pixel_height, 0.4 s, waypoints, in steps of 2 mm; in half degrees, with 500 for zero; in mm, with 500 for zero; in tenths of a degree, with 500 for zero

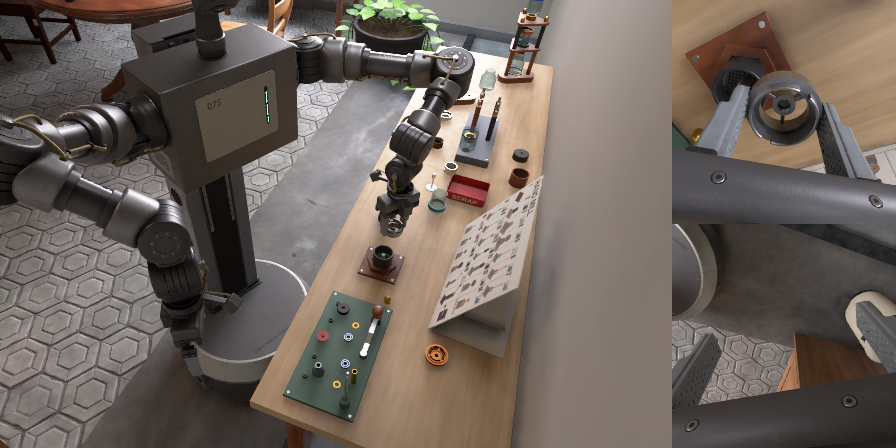R -239 804 482, 0 100 0, 17 0 -99, 110. L 189 924 924, -1 100 0, 86 0 52, 55. Base. Camera 1764, 2 70 71, 100 -3 0

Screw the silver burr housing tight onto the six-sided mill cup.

R197340480 L384243406499496500492 B500500500
